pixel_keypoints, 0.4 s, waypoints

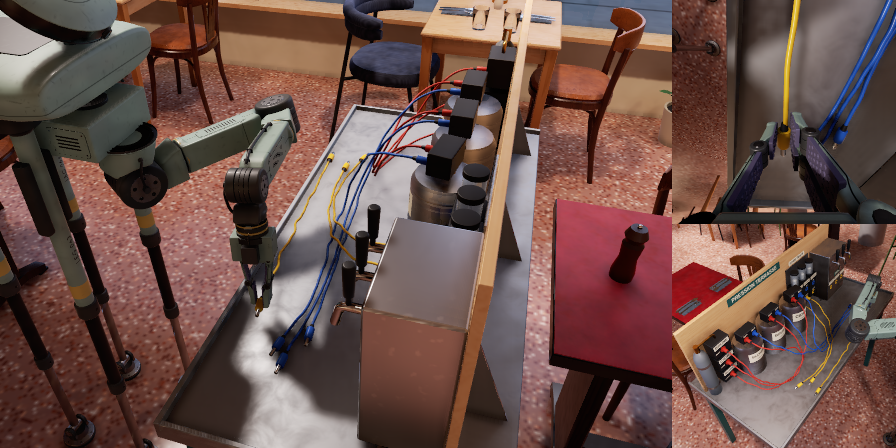R -157 148 1211, 5 90 43, 100 -1 -10, 16. Base. Camera 922, 0 -79 -62

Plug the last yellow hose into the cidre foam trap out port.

R456525483460603483469598490 B500500500
